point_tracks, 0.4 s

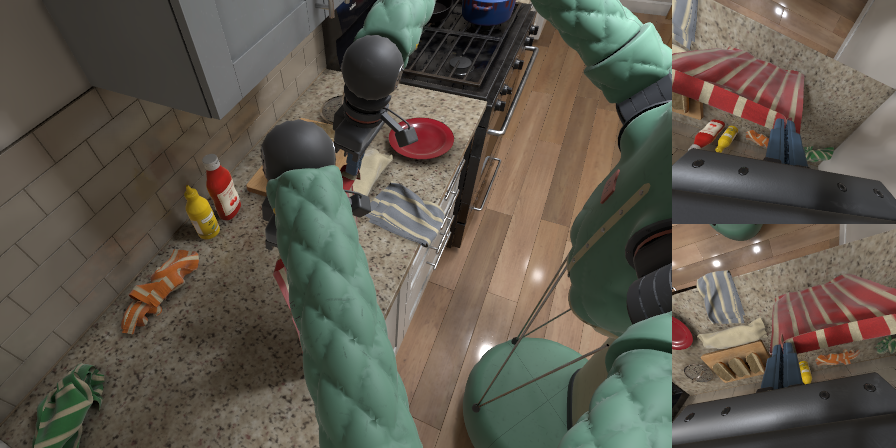R 32 -106 794, -10 56 82, -47 70 -54, 2. L -64 40 681, -9 57 82, -30 77 -56, 2. Base. Camera 1366, -8 -64 -76
0: (362.5, 114.5, 0.695)
1: (355.5, 161.2, 0.800)
2: (350.0, 168.9, 0.788)
10: (295.6, 202.1, 0.583)
11: (291.6, 254.2, 0.675)
12: (296.7, 242.7, 0.688)
base: (0.000, 0.000, 0.000)

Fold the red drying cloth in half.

0: (342.8, 126.5, 0.735)
1: (339.8, 170.1, 0.839)
2: (334.6, 177.2, 0.827)
10: (276.6, 210.8, 0.623)
11: (276.6, 259.1, 0.715)
12: (281.2, 249.2, 0.727)
